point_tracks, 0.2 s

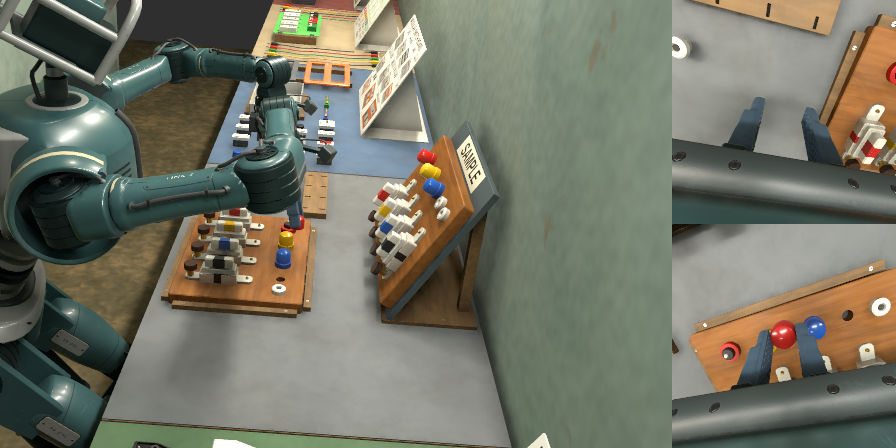R -76 -13 1498, 13 89 43, -11 44 -89, 26. L -148 -133 1723, -7 89 46, -2 46 -89, 42. Base. Camera 1595, 8 -88 -46
0: (285.7, 158.1, 1.447)
1: (297.2, 210.9, 1.519)
2: (293.5, 221.4, 1.478)
10: (270.1, 111.2, 1.668)
11: (266.7, 168.4, 1.695)
12: (269.5, 157.5, 1.750)
base: (0.000, 0.000, 0.000)

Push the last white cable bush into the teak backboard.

0: (282.0, 151.2, 1.493)
1: (292.2, 204.9, 1.556)
2: (291.0, 209.4, 1.538)
10: (276.5, 104.6, 1.713)
11: (273.2, 160.4, 1.741)
12: (275.7, 149.9, 1.796)
